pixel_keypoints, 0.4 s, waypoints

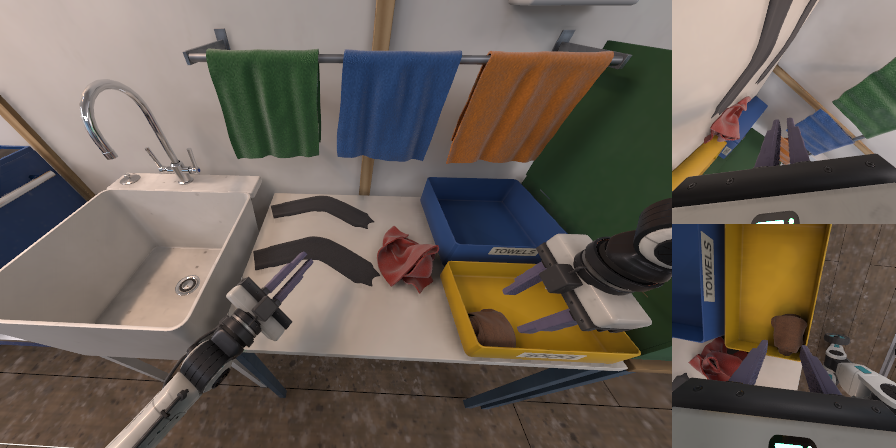R 356 164 434, 0 60 80, -5 80 -60, 60. L -76 88 534, 55 -59 59, -63 -76 -16, 13. Base. Head 0 45. Camera 1359, 0 -71 -71

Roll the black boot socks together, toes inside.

R733590500 L447571597477527611481543614 B500500500 E501500
